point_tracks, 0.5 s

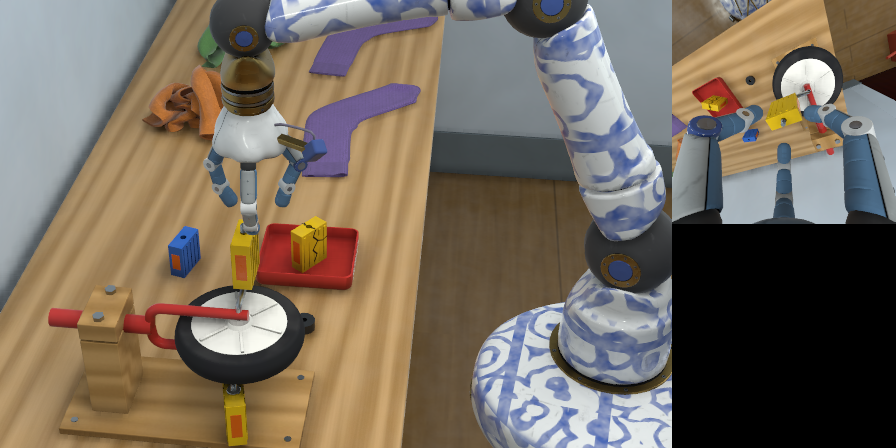R -99 -22 1371, 0 78 63, -88 30 -37, 54, tips 0 -36 147, 30 17 147, -31 18 146. Base. Camera 1091, 0 -81 -58
0: (248.8, 122.8, 1.295)
1: (281.0, 195.9, 1.384)
2: (225.9, 213.8, 1.357)
3: (0.000, -0.036, 0.147)
4: (0.030, 0.017, 0.147)
5: (-0.031, 0.018, 0.146)
base: (0.000, 0.000, 0.000)

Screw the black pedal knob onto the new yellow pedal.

0: (297.8, 106.0, 1.338)
1: (306.9, 170.2, 1.441)
2: (293.5, 204.9, 1.382)
3: (0.000, -0.037, 0.147)
4: (0.031, 0.018, 0.147)
5: (-0.032, 0.018, 0.146)
